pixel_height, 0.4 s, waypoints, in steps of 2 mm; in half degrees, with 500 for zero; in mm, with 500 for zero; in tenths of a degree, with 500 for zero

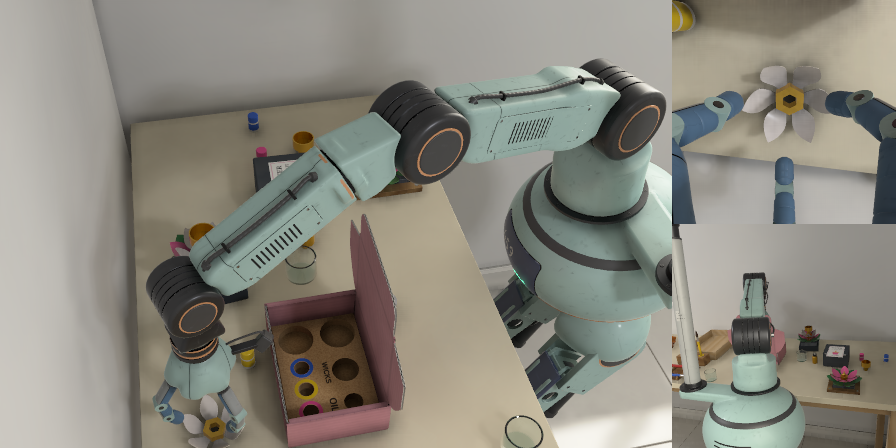R -170 965 574, 0 100 1, -16 1 -99, 74, tips 0 -45 146, 39 23 146, -39 23 147. Base. Camera 1830, 1 72 70, 100 -1 0

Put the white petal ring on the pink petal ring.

R213424409500500500501i501500500m500500500 B500500500
